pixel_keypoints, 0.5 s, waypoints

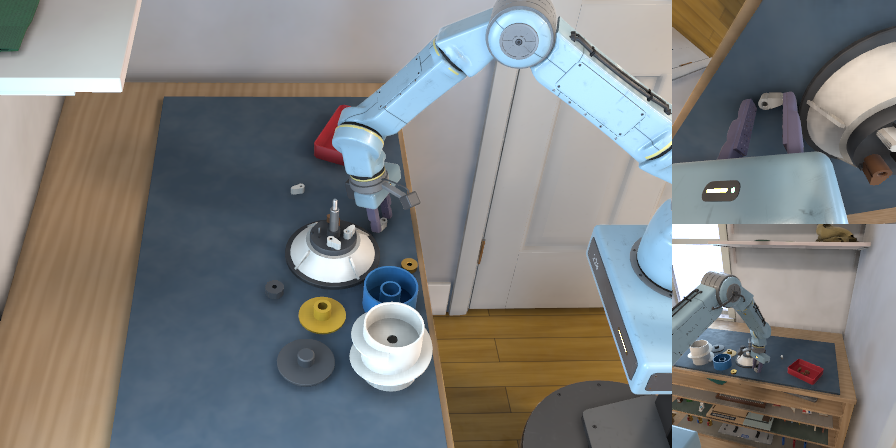R 75 0 1642, 17 79 59, -49 59 -65, 33. Base. Camera 1158, 4 -72 -69

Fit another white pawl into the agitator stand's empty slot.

R530418501542495494538504507 B500500500
